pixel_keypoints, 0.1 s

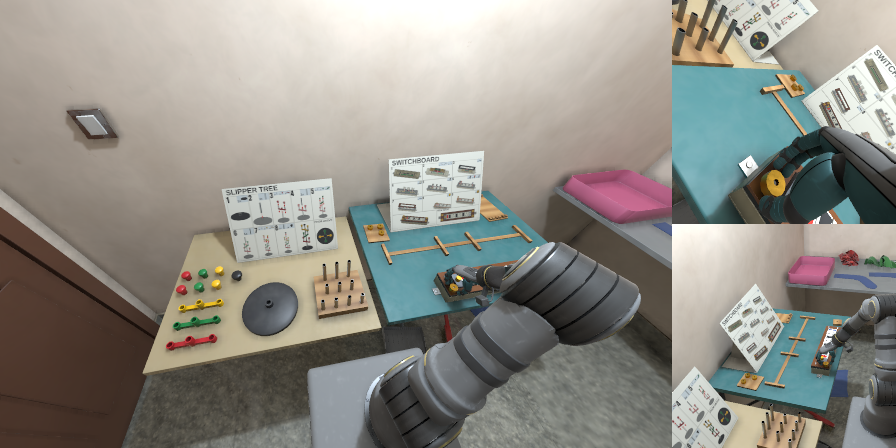R 372 197 703, 0 73 69, -37 -64 68, 30, tips 12 18 104, 20 60 105, 6 60 105. Base. Head -10 44. Camera 695, 0 -72 -69

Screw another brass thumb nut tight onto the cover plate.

R635550476624594483614578475t500500500i500500500m500500500 B500500500
